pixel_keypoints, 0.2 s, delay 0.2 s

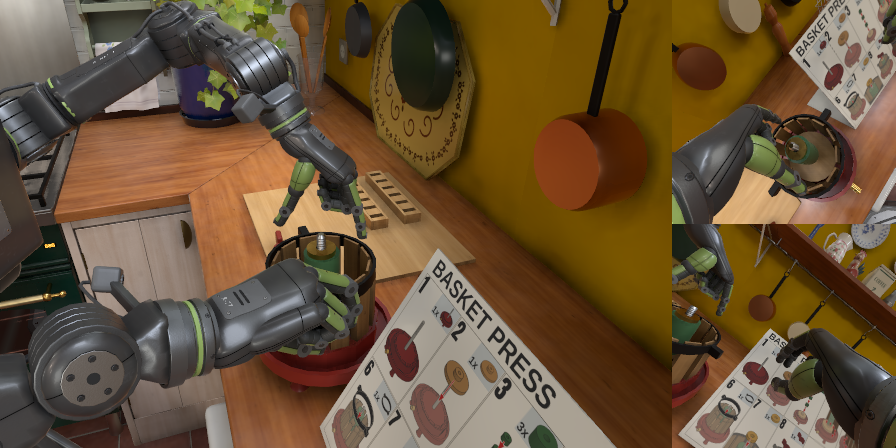R -8 103 497, 55 49 68, 65 -76 2, 23, tips 15 28 125, 24 65 126, 6 66 126, -10 40 66, -22 39 59. L -20 2 706, -10 90 42, -98 -15 8, 71, tips 15 12 123, 15 -105 124, 6 -43 74, -10 -40 66, -21 -39 60. Base. Camera 1502, -1 -86 -51

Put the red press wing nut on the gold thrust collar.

R410580499476683499506628499t500500500i500500500m500500500r500500500l500500500 L476341561451458554493464562t500485502i500526502m500500499r500500500l500500499 B500500500
